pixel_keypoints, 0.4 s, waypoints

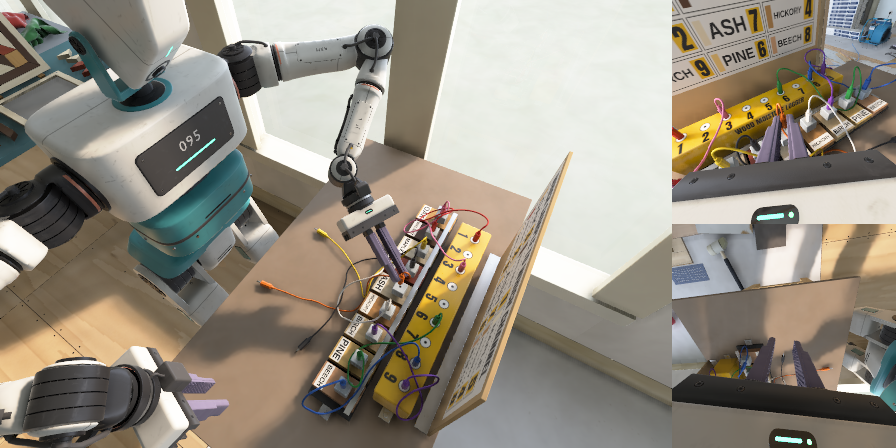R -202 282 571, 23 43 87, -67 -58 46, 33. L 137 110 768, 48 88 -4, -85 45 -29, 12. Base. Camera 788, -4 -60 -80

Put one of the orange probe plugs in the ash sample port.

R327757499384775500368736499 L536504511558577514566571509
